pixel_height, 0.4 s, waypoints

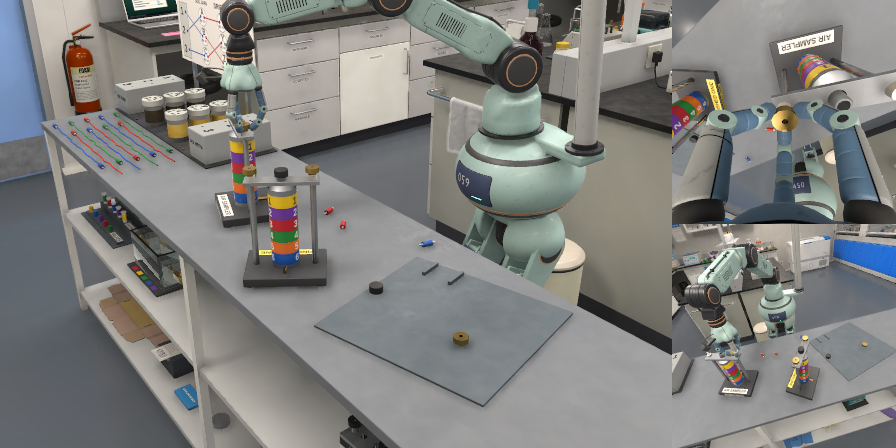R -227 528 1625, -1 100 0, 44 0 90, 22, tips 0 -18 146, 17 10 146, -16 10 146. Base. Camera 783, -1 44 90, 100 2 0

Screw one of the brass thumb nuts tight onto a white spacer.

R243124256500580500506t500496500i503502500m497502500 B500500500
